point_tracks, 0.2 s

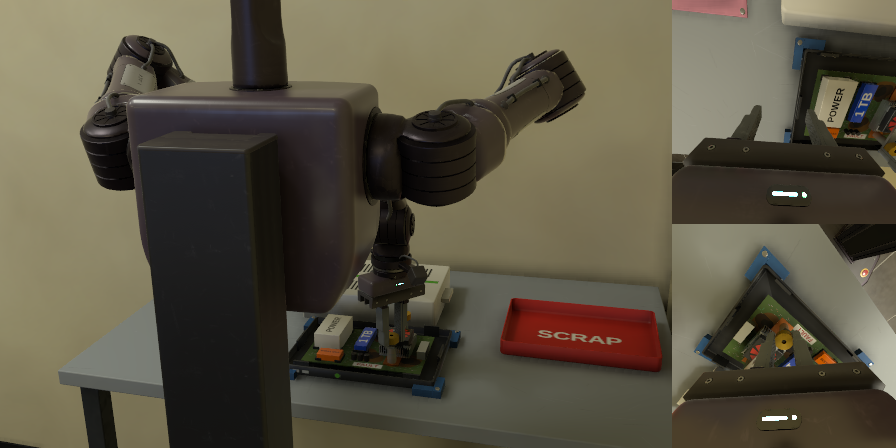R 99 198 1330, 3 95 30, -86 18 -48, 23. L -94 141 1450, 3 95 30, 96 6 -28, 64. Base. Camera 1503, -3 -95 -30
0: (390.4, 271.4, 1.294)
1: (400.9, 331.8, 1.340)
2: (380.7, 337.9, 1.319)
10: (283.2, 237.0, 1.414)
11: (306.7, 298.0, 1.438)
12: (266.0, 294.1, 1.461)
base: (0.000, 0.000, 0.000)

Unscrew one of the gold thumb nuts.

0: (390.3, 271.0, 1.294)
1: (395.7, 330.3, 1.346)
2: (385.5, 338.8, 1.314)
10: (283.2, 236.8, 1.414)
11: (306.8, 297.8, 1.438)
12: (266.1, 294.0, 1.461)
